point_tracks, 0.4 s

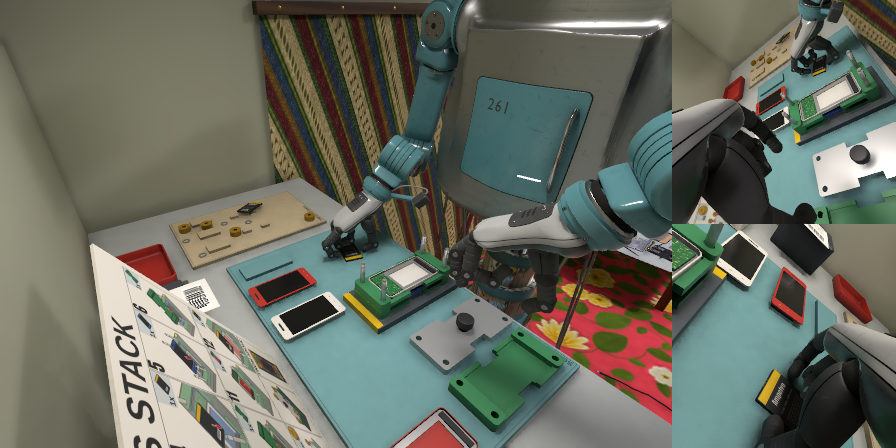R 31 66 734, 0 86 52, -94 18 -30, 28, tips 16 17 106, 17 77 107, 6 44 65. L 189 85 423, 0 86 52, 82 30 -50, 40, tips 16 -9 116, 15 -85 117, 6 -43 74. Base. Camera 443, 0 -86 -52
0: (351.4, 204.0, 0.672)
1: (360.6, 252.3, 0.741)
2: (339.2, 257.1, 0.727)
3: (0.016, 0.017, 0.106)
4: (0.017, 0.077, 0.107)
5: (0.006, 0.044, 0.065)
10: (519.4, 205.9, 0.360)
11: (519.2, 304.0, 0.408)
12: (467.7, 284.3, 0.437)
13: (0.016, -0.009, 0.116)
14: (0.015, -0.085, 0.117)
15: (0.006, -0.043, 0.074)
base: (0.000, 0.000, 0.000)

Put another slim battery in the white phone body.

0: (351.6, 196.7, 0.664)
1: (360.0, 246.1, 0.734)
2: (340.2, 251.2, 0.719)
3: (0.016, 0.019, 0.106)
4: (0.016, 0.075, 0.107)
5: (0.006, 0.044, 0.074)
10: (519.2, 205.9, 0.360)
11: (519.1, 304.1, 0.408)
12: (467.4, 284.3, 0.437)
14: (0.015, -0.084, 0.117)
